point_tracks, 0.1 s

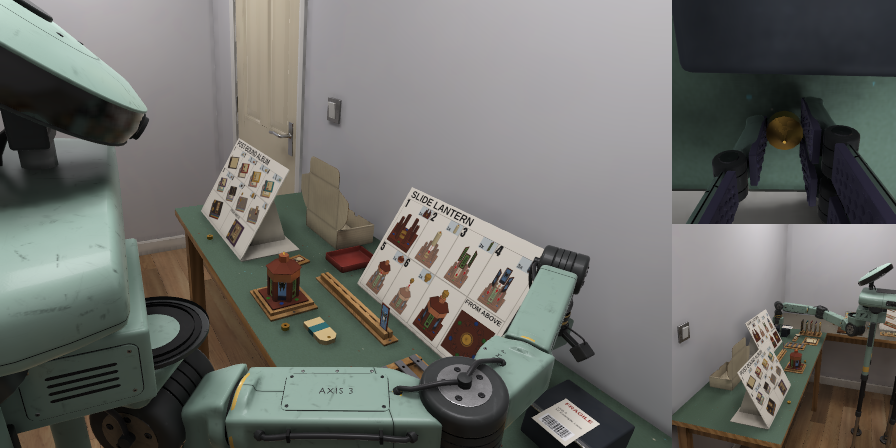R 364 301 825, -6 92 39, -86 15 -49, 22. Base. Camera 1438, 6 -92 -39
0: (542.8, 330.0, 0.778)
1: (534.1, 378.5, 0.835)
2: (519.9, 385.8, 0.814)
base: (0.000, 0.000, 0.000)

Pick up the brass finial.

0: (547.0, 312.0, 0.763)
1: (535.8, 363.6, 0.817)
2: (525.8, 368.7, 0.803)
